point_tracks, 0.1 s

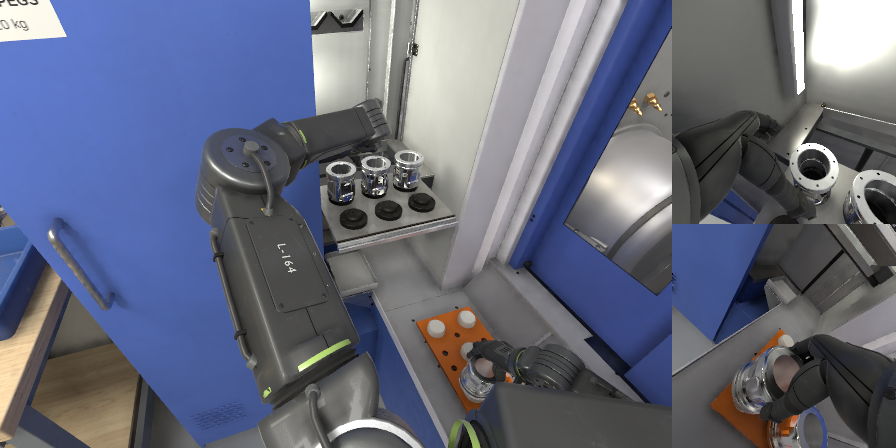R 339 336 761, 3 76 64, -38 -59 72, 67, tips 12 3 105, 19 86 105, 3 79 106, -10 79 102, -23 80 89. L 0 -149 784, 19 32 93, 95 20 -26, 81, tips 13 15 101, 17 -94 102, 3 -95 103, -10 -95 99, -24 -93 83. Base. Camera 1478, -2 -76 -64
0: (499.3, 342.7, 0.684)
1: (498.2, 388.9, 0.730)
2: (471.6, 354.3, 0.792)
3: (0.012, 0.003, 0.105)
4: (0.019, 0.086, 0.105)
5: (0.003, 0.079, 0.106)
6: (-0.010, 0.079, 0.102)
7: (-0.023, 0.080, 0.089)
10: (323.8, 129.6, 0.672)
11: (355.8, 162.6, 0.771)
12: (315.1, 156.3, 0.797)
13: (0.013, 0.015, 0.101)
14: (0.017, -0.094, 0.102)
15: (0.003, -0.095, 0.103)
16: (-0.010, -0.095, 0.099)
17: (-0.024, -0.093, 0.083)
base: (0.000, 0.000, 0.000)

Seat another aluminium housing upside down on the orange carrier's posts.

0: (496.7, 345.6, 0.696)
1: (495.8, 387.6, 0.746)
2: (473.9, 359.4, 0.799)
3: (0.015, 0.046, 0.099)
4: (0.017, 0.059, 0.108)
5: (0.004, 0.061, 0.103)
10: (326.1, 137.5, 0.699)
11: (356.7, 168.4, 0.798)
12: (317.3, 162.1, 0.824)
14: (0.018, -0.094, 0.101)
17: (-0.024, -0.092, 0.083)
